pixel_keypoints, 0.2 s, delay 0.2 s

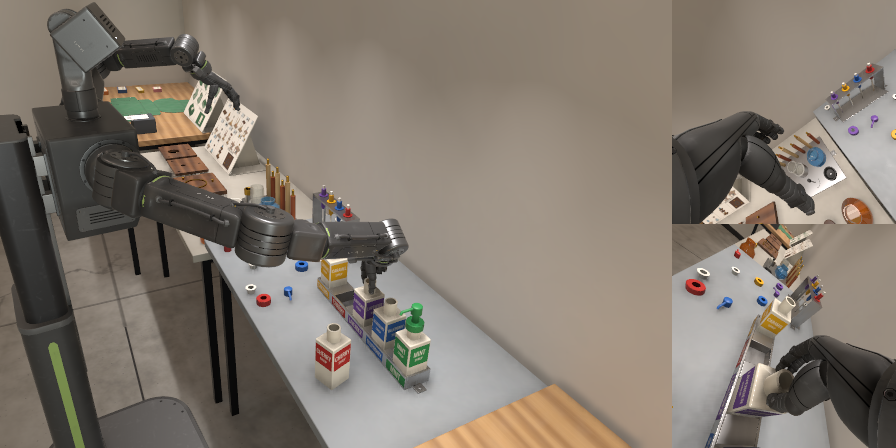R 81 147 1242, -3 90 44, -14 -44 89, 28, tips 12 18 105, 20 58 105, 4 59 105, -9 35 47, -18 34 43. L -350 -355 1573, -4 89 45, -84 22 -50, 81, tips 13 10 103, 18 -89 104, 3 -90 105, -11 -90 102, -24 -88 86. Base. Camera 829, 4 -89 -45

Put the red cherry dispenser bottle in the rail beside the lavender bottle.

R532512469530589463527567478t500491500i500511500m501510500r500499506l500498504 L384268500 B500500500
